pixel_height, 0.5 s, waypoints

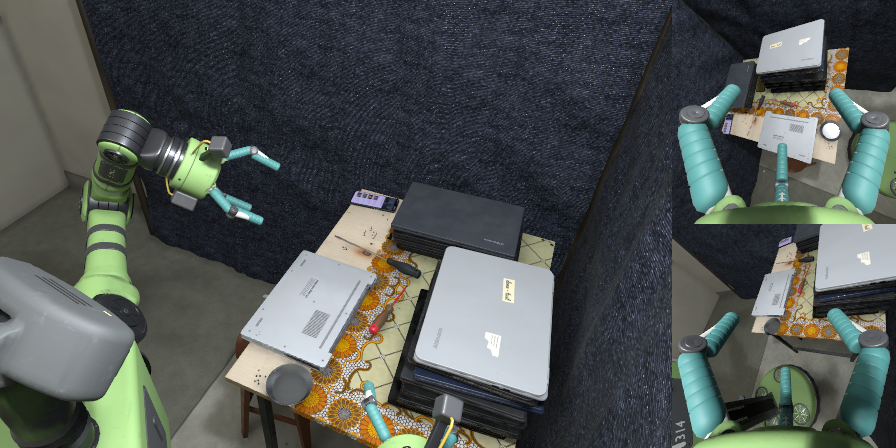R 78 617 338, -3 45 89, 99 -9 8, 102. L -119 496 655, 83 55 6, 7 1 -100, 102. Camera 994, 0 64 77, 100 0 0

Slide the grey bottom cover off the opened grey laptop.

R396390437500500500501 L259168558
